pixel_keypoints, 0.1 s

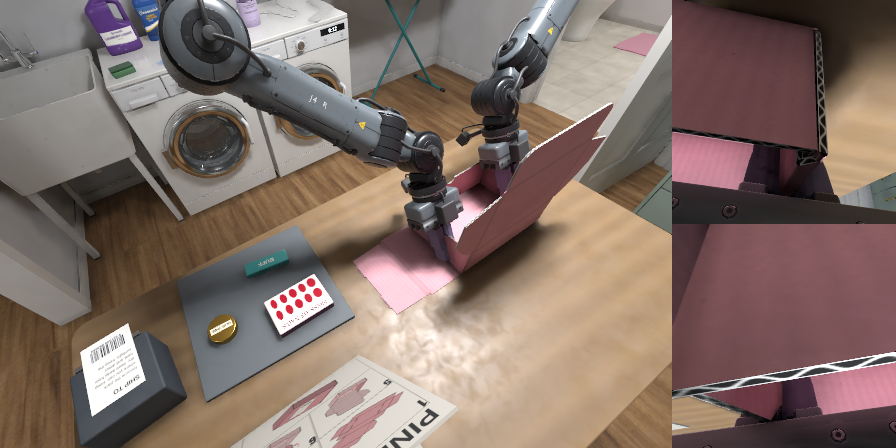R 218 55 634, 35 87 34, 85 -45 27, 7. L 388 -73 707, 35 86 37, 84 -47 29, 13. Base. Camera 1418, -9 -64 -76

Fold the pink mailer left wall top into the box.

R590463511602546512610539510 L663376503675448502667456504 B500500500
